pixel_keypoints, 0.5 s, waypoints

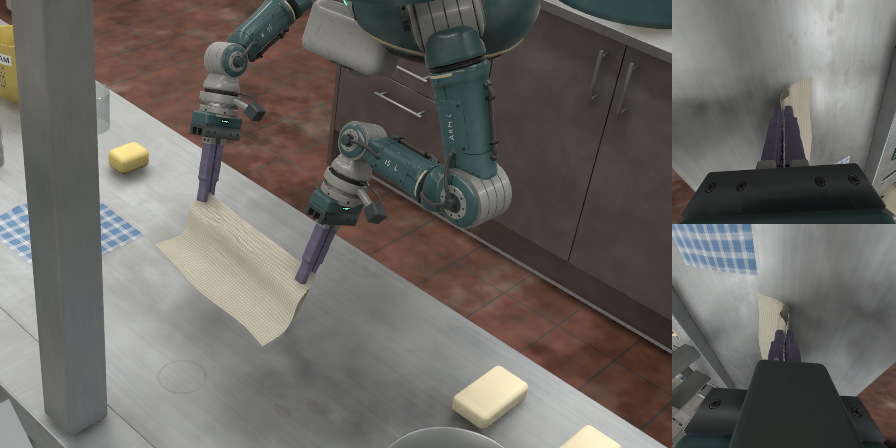R -220 -49 1807, -16 98 10, 66 3 75, 2. L -47 79 1651, -38 88 29, -66 -4 -75, 2. Camera 1077, 9 -82 -56

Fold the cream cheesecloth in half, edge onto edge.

R404375532390477531397478529 L524494537491592536498592534
